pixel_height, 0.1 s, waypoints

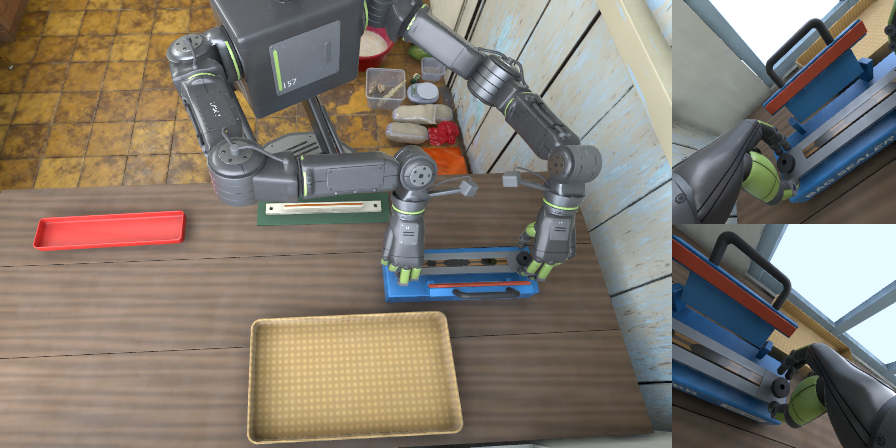R 152 778 258, 1 100 0, -5 0 -100, 40, tips 15 19 124, 24 74 125, 6 75 125, -10 40 66, -21 39 60. L 402 778 268, 0 100 0, 4 0 100, 41, tips 15 -19 124, 24 -74 126, 6 -75 126, -10 -40 66, -21 -39 59. Base. Camera 869, 1 92 40, 100 -1 0

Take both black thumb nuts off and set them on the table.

R405261091500527500500t500499500i500500500m500499500r500500500l501500500 L524257090500516500501t500500500i500501500m500500500r500500499l500500500 B500500500
